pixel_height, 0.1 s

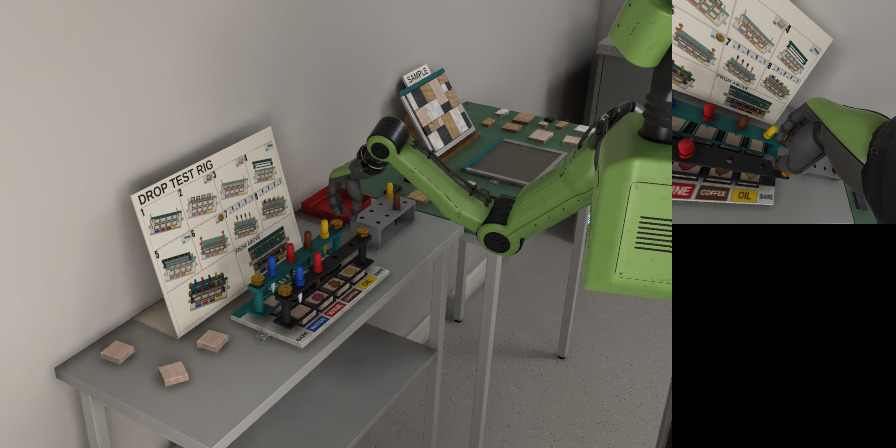R 20 816 1578, 0 100 0, -64 0 77, 24, tips 15 27 125, 24 66 125, 7 67 126, -10 40 66. Base. Camera 972, 0 47 88, 100 0 0

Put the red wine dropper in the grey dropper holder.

R335219160499482500501t500500500m500500500r500500500 B500500500
